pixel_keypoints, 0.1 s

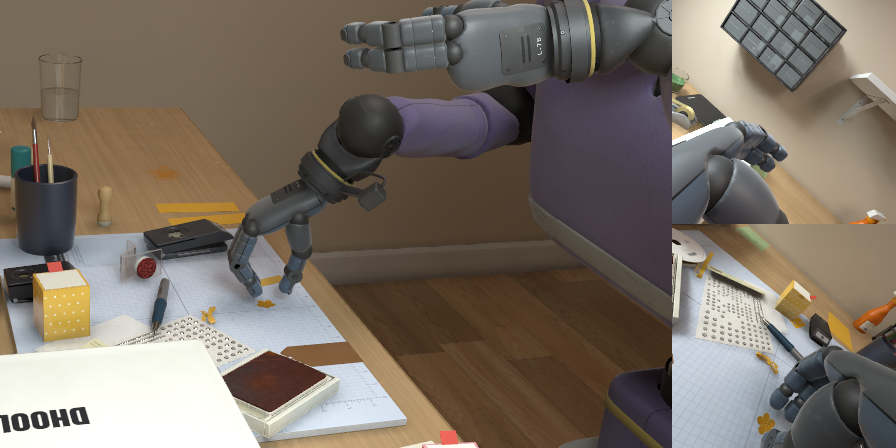R -72 63 1217, -8 93 36, -98 -2 -18, 18, tips 17 24 105, 26 58 106, 7 58 106. L 50 -152 869, -78 -12 61, 61 -34 71, 83, tips 17 11 104, 26 -92 107, 7 -92 107. Camera 1282, 10 -93 -35

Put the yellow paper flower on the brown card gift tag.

R438437501451589501412589500t500500500i500499500m500500500 L697215500598191500523234500
